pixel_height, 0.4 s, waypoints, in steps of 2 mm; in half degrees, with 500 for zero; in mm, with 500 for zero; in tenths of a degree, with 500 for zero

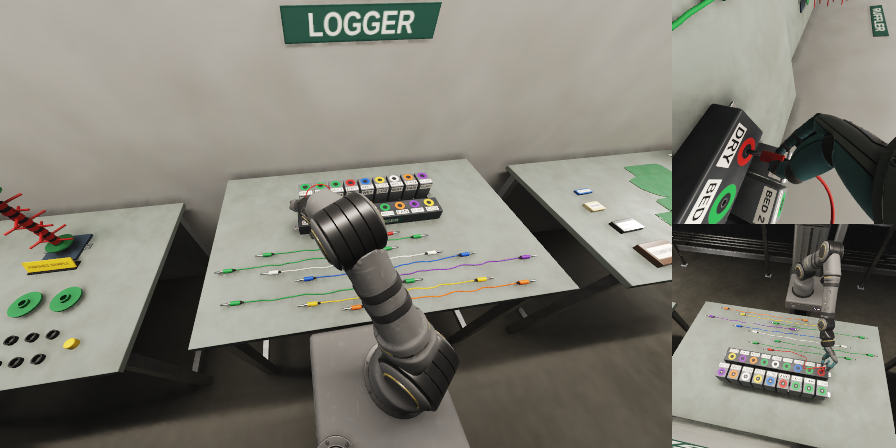R -108 597 574, 26 71 66, -93 0 36, 3, tips 12 28 104, 13 50 105, 5 38 53. Base. Camera 1545, 0 77 64, 100 0 0

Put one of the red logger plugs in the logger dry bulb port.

R306208470500502501497t503520493i504481492m500500501 B500500500
